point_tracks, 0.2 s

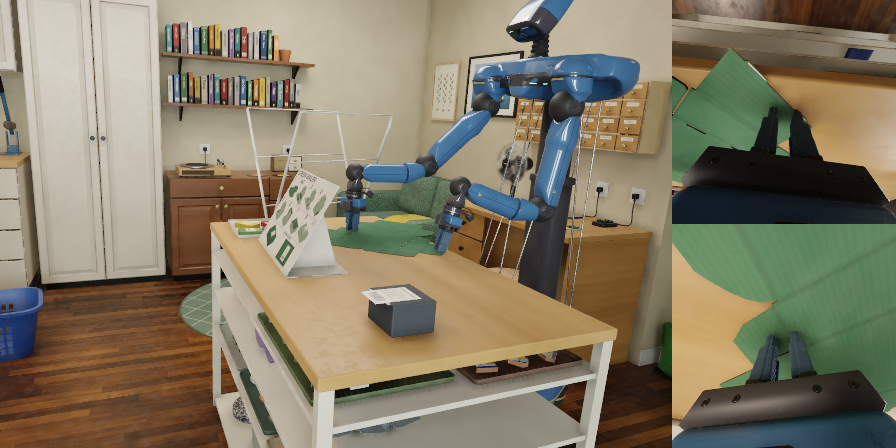R 65 15 2045, -5 97 22, 77 18 -62, 20. L 368 83 1793, -29 95 14, 28 23 -93, 20. Base. Camera 1309, 5 -97 -22
0: (352.8, 197.4, 2.018)
1: (347.3, 225.8, 2.057)
2: (355.1, 227.6, 2.032)
10: (449.9, 214.3, 1.776)
11: (441.7, 248.0, 1.775)
12: (436.3, 244.9, 1.812)
base: (0.000, 0.000, 0.000)

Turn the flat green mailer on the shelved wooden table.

0: (352.6, 197.8, 2.017)
1: (347.2, 226.2, 2.057)
2: (354.9, 228.0, 2.032)
10: (449.8, 215.4, 1.777)
11: (442.1, 249.2, 1.776)
12: (436.7, 246.1, 1.814)
